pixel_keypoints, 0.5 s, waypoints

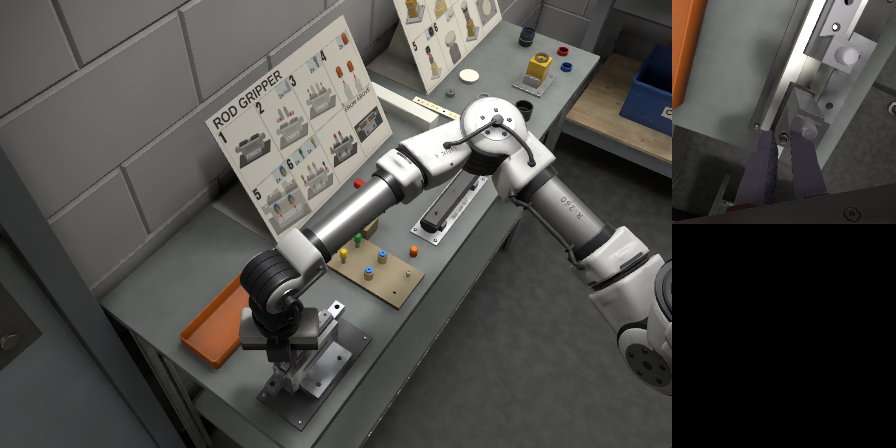R -81 213 935, 1 62 78, 100 0 -1, 12. Base. Camera 1854, 0 -62 -78

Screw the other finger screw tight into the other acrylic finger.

R444605448439667452460666453 B500500500
